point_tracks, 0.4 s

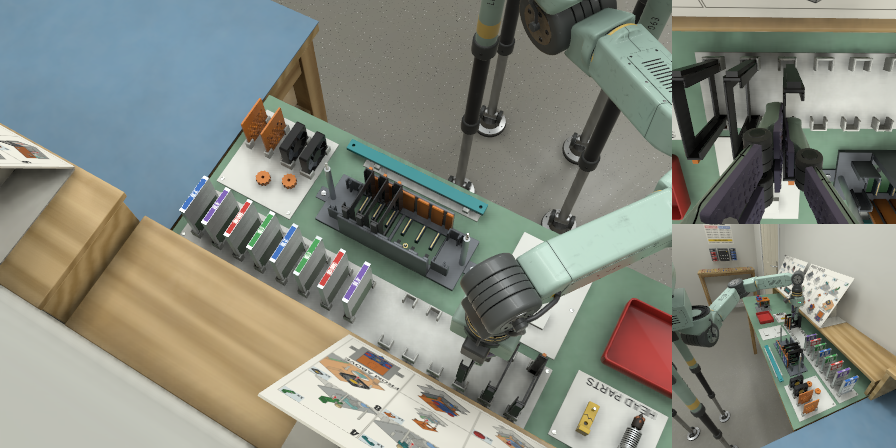R 203 172 1041, 9 39 92, -85 -44 27, 1. Base. Camera 1146, -9 -39 -92
0: (488.1, 322.7, 0.931)
1: (486.2, 349.0, 1.038)
2: (472.7, 341.7, 1.044)
base: (0.000, 0.000, 0.000)

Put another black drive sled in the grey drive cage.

0: (464.5, 265.1, 0.922)
1: (464.8, 297.4, 1.030)
2: (451.9, 290.7, 1.035)
